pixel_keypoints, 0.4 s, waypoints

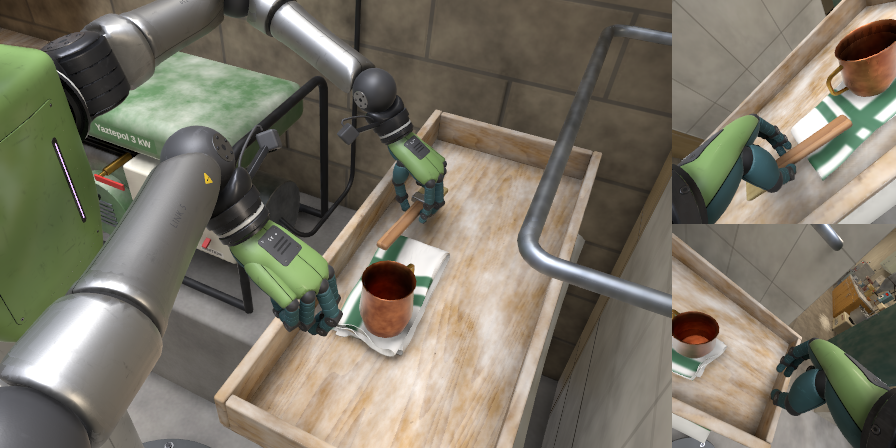R -41 107 672, -1 75 67, 89 31 -34, 26, tips 15 26 124, 23 67 126, 7 68 125, -10 40 66, -21 39 59. L 141 -26 1007, 2 76 65, -80 -39 47, 20, tips 15 -28 123, 22 -67 128, 8 -60 126, -10 -42 56, -22 -42 51. Camera 1627, 1 -74 -67

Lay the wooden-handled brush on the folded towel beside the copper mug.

R461524500t500500500i500500500m500500500r500500499l501500500 L559443445549523446561532452t497487496i500500500m498514493r500500500l501501500
